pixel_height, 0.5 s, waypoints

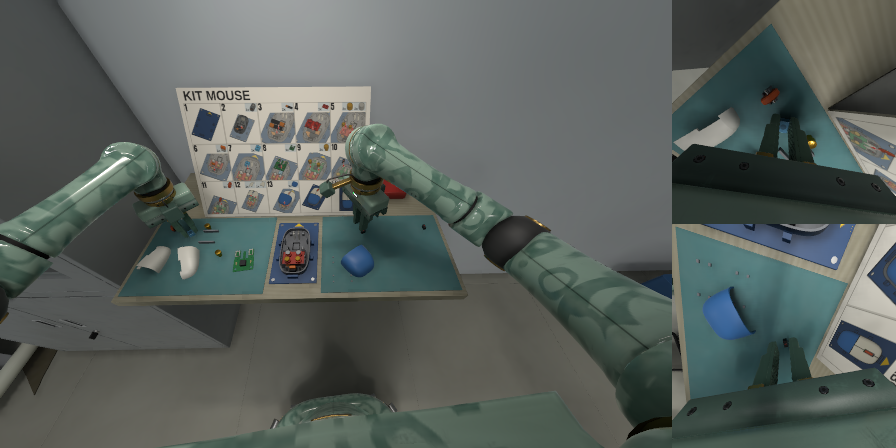R 62 435 360, 0 100 0, -50 0 87, 16. L -391 471 364, 0 100 0, 74 0 67, 13. Base. Head -6 51. Camera 486, 0 77 63, 100 0 0

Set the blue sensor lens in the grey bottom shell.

L199223048500514500497 B500500500
